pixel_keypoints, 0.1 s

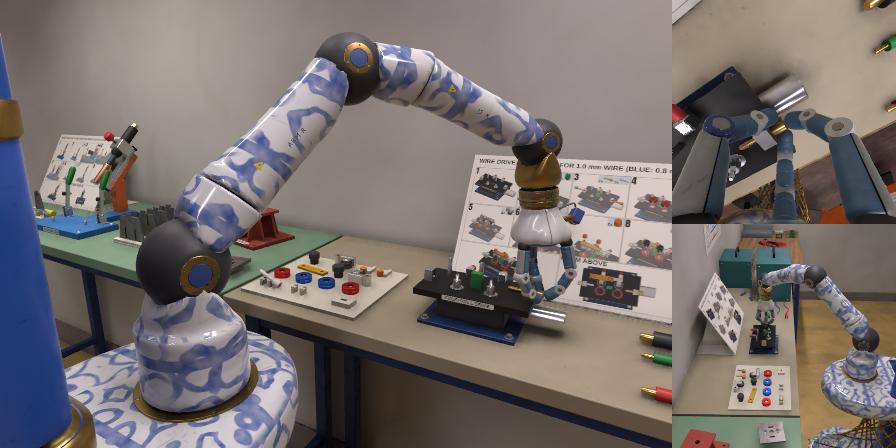R 348 116 784, 12 97 20, -5 20 -98, 12, tips 0 -16 145, 8 5 143, -14 9 145. Base. Camera 389, -2 -97 -26

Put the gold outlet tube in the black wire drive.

R702497499700594504710607493t500495500i507504501m495502500 B500500500
